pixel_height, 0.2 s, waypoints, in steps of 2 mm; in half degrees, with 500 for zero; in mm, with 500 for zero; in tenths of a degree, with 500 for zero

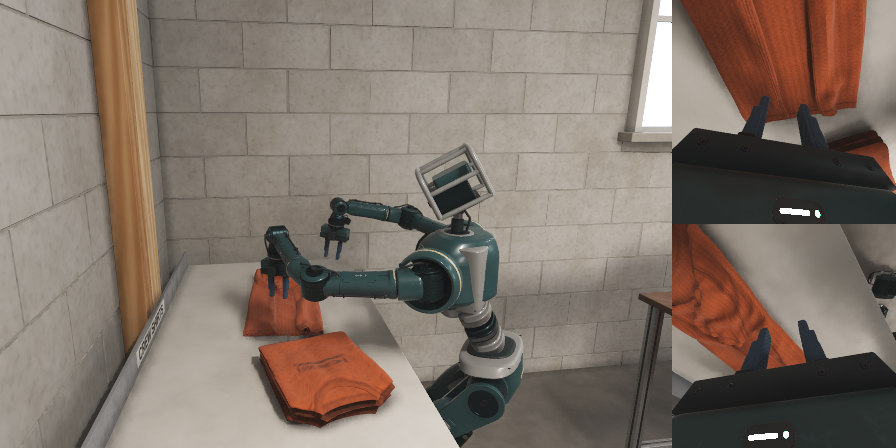R -14 575 1866, -13 99 6, 94 14 -32, 39. L -194 611 1535, 0 100 0, 93 0 -36, 40. Base. Camera 1527, 0 23 97, 100 0 0

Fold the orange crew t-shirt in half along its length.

R330257474502486499500 L276294457503485501500 B500500500
